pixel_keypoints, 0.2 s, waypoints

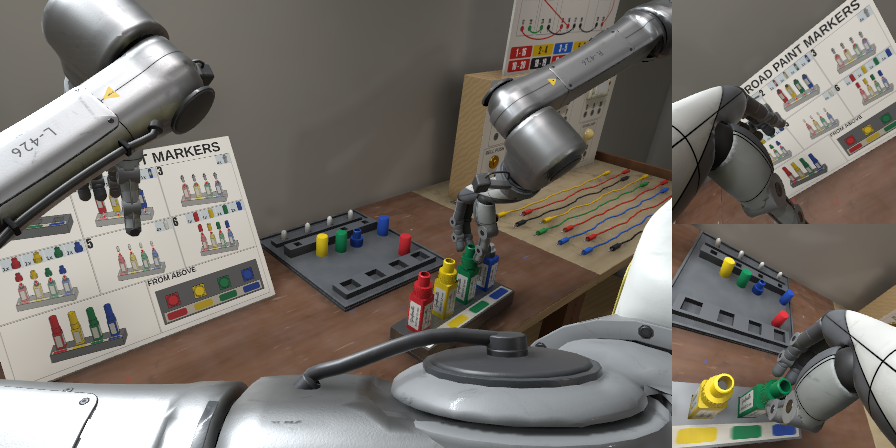R 224 41 833, -2 90 43, -27 -42 87, 25, tips 15 30 135, 25 71 135, 7 71 135, -11 44 71. L -258 -23 609, -3 90 44, 61 36 -70, 104, tips 9 10 133, 25 -112 135, 7 -113 135, -11 -113 131. Base. Camera 530, 3 -90 -44

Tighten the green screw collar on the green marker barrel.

R645433499644541508624528492t501502500i500499500m500498500r500500500 L271322500304498500272446500 B500500500
